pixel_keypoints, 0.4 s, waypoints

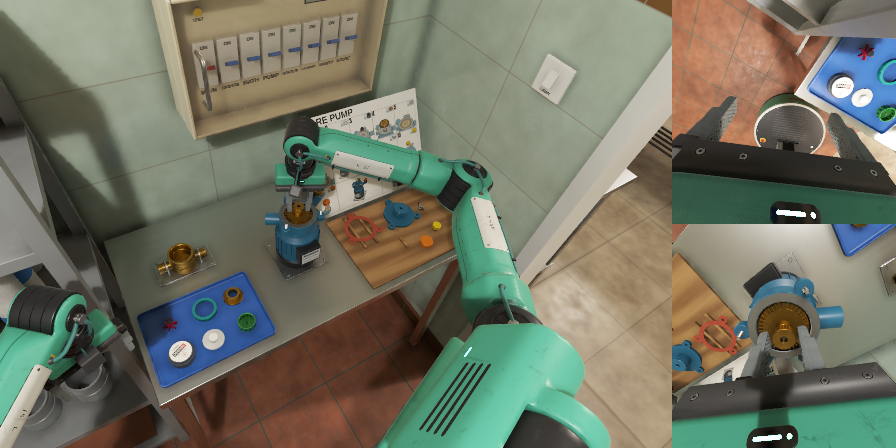R -92 -46 1053, -10 63 77, -99 3 -15, 33. L -424 257 765, -9 63 77, 62 -57 54, 110. Base. Camera 996, 9 -63 -77

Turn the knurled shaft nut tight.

R464418500467460511456481489 L238670500 B500500500
